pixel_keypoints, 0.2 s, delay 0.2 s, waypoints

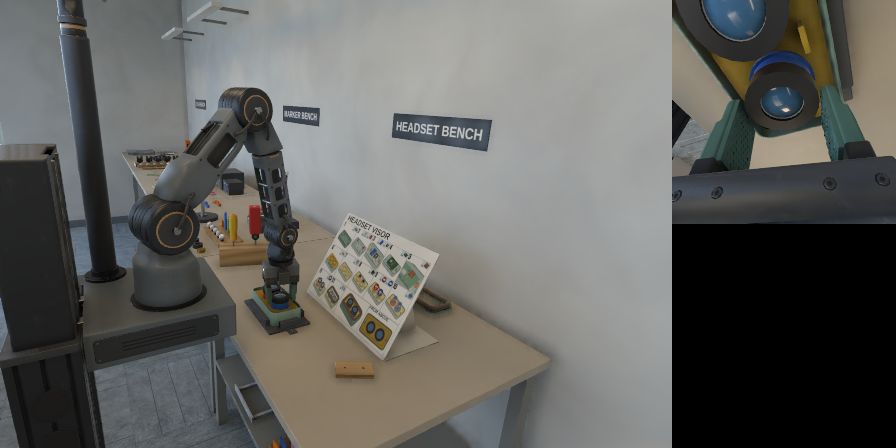R -159 205 1130, -4 95 30, 94 -6 34, 58. Base. Camera 610, 5 -96 -29

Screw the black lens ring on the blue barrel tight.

R446546503436611489456598516 B500500500
